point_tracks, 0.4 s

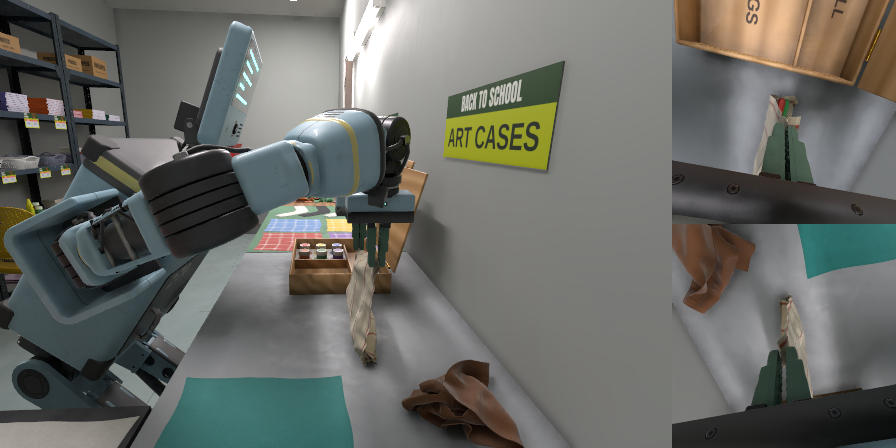R 72 62 620, -1 96 29, -100 1 -7, 7. L 54 49 836, -1 98 21, 100 0 7, 2. Base. Camera 398, 2 -97 -23
0: (378.5, 191.7, 0.585)
1: (382.8, 257.9, 0.621)
2: (368.0, 258.2, 0.619)
10: (359.0, 193.6, 0.811)
11: (362.1, 243.4, 0.837)
12: (353.1, 243.5, 0.835)
base: (0.000, 0.000, 0.000)

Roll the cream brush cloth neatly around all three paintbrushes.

0: (400.5, 199.7, 0.590)
1: (404.0, 264.9, 0.626)
2: (389.2, 265.3, 0.624)
10: (371.5, 197.7, 0.816)
11: (374.0, 247.1, 0.841)
12: (365.7, 247.2, 0.840)
